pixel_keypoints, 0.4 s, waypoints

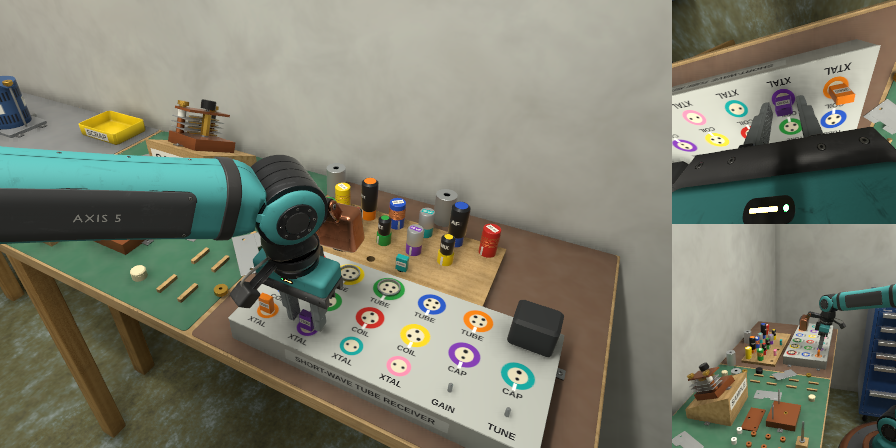R -43 135 705, 8 73 68, -87 -28 40, 35. Camera 598, -1 -81 -59

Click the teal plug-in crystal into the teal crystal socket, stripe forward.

R476506497501603498469584498
